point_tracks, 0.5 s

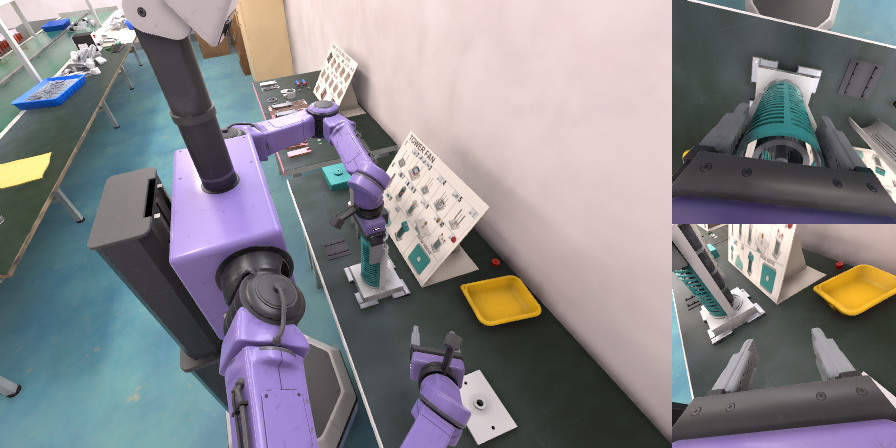R 218 253 729, 22 -27 94, 97 10 -20, 68. L 85 58 856, 6 72 69, -30 -65 70, 84. Base. Camera 812, -7 -72 -69
0: (436.0, 373.7, 0.617)
1: (412.4, 332.5, 0.738)
2: (452.9, 339.3, 0.720)
10: (367.7, 211.1, 0.773)
11: (360.2, 231.9, 0.892)
12: (375.0, 259.4, 0.820)
base: (0.000, 0.000, 0.000)

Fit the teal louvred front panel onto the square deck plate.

0: (436.1, 373.7, 0.616)
1: (412.5, 332.5, 0.737)
2: (453.0, 339.3, 0.720)
10: (367.6, 212.2, 0.776)
11: (359.5, 231.7, 0.899)
12: (375.7, 261.7, 0.819)
